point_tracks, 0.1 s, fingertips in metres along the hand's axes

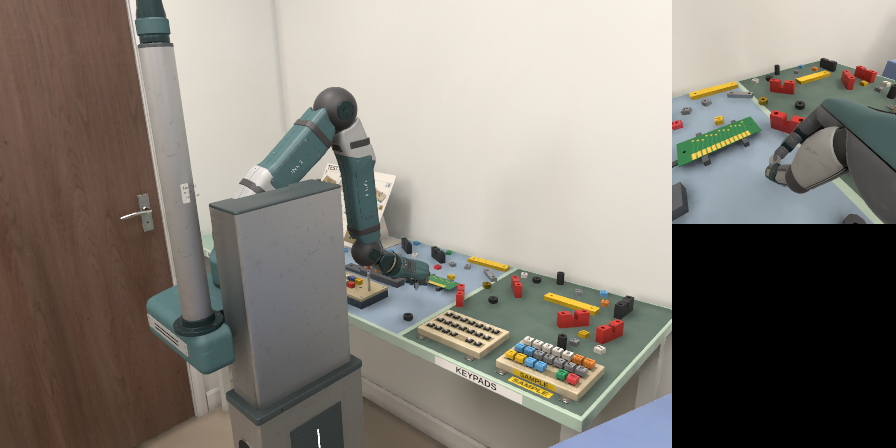R 224 162 1423, 17 52 84, 98 1 -20, 2, tips 15 35 124, 16 60 125, 7 45 65. Base. Camera 1518, -6 -95 -30
0: (413.3, 261.6, 1.322)
1: (411.0, 280.8, 1.425)
2: (419.1, 281.1, 1.421)
3 thumb: (0.015, 0.035, 0.124)
4 index: (0.016, 0.060, 0.125)
5 middle: (0.007, 0.045, 0.065)
base: (0.000, 0.000, 0.000)

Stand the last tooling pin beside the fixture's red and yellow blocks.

0: (413.0, 261.1, 1.323)
1: (411.3, 280.5, 1.426)
2: (418.5, 280.7, 1.422)
3 thumb: (0.016, 0.038, 0.123)
4 index: (0.017, 0.056, 0.124)
